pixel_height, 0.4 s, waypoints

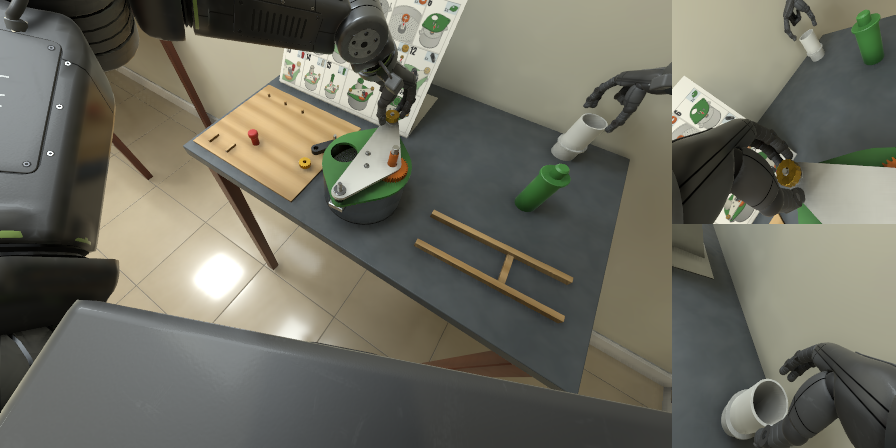R 553 375 478, 0 100 0, -3 0 100, 63, tips 13 2 104, 20 77 106, 5 77 105, -9 33 55, -18 33 50. L 108 351 445, -2 100 -1, -80 -2 -60, 32, tips 12 -17 104, 20 -62 105, 5 -62 106, -8 -34 53, -18 -33 47. Base. Head 10 60. Camera 486, 0 87 50, 100 0 0

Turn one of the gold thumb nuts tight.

R601114111500500500501t500500500i501500500r500500500l500500500 L392114136501377498497t500498501i500503500m500503500r500500503l501500502 B500500500
